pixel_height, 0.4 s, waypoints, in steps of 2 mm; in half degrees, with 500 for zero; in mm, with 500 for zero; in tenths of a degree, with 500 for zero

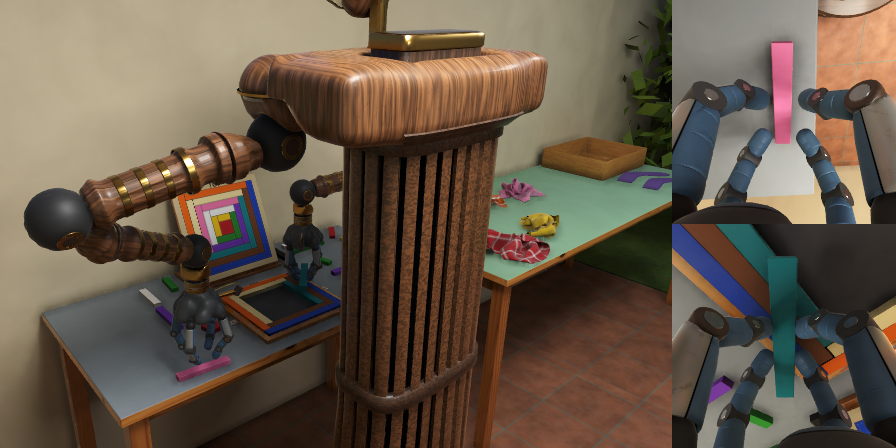R -96 853 1741, 1 100 0, -70 1 71, 36, tips 0 -28 178, 28 0 178, 1 27 178, -27 -1 178. L -332 853 1279, 0 100 0, 99 0 -17, 47, tips 0 34 179, 34 0 179, 0 -33 179, -34 0 179. Base. Camera 1715, 1 36 93, 100 -1 0

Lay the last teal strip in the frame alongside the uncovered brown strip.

R295284429501556500485t500503499i497497499m497497499r504503498 L202350431i500500500m500501500r500500500 B500500500
